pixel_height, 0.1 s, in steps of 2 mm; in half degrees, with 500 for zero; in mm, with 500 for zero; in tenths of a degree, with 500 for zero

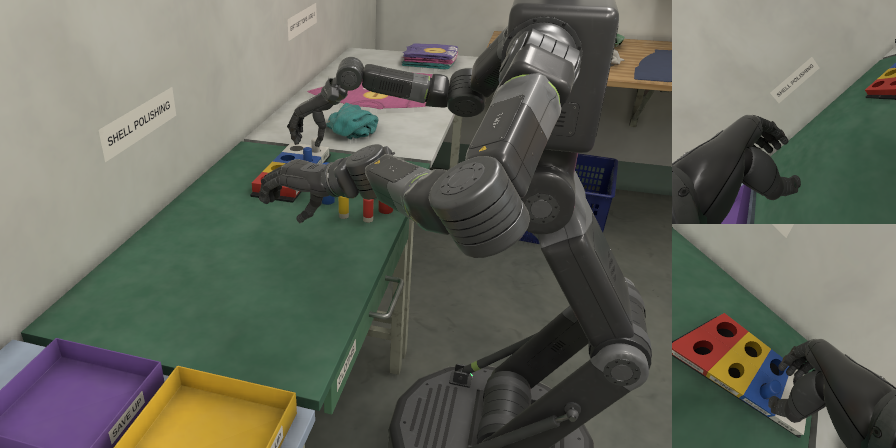R -87 678 1642, -6 100 0, -97 -6 24, 42, tips 15 18 124, 21 75 126, 4 75 126, -12 76 122, -27 78 110. L -96 571 1069, -41 87 26, 74 49 -46, 51, tips 15 -14 124, 21 -80 126, 4 -79 126, -12 -80 121, -28 -82 109. Base. Camera 1553, -1 50 87, 100 1 0

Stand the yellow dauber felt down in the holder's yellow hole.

R307133450501494500501t500500500i500501500m500500500r500500500l500500500 L288204491500500500499t500501500i500500500m500500500r500499500l500500500 B500500500
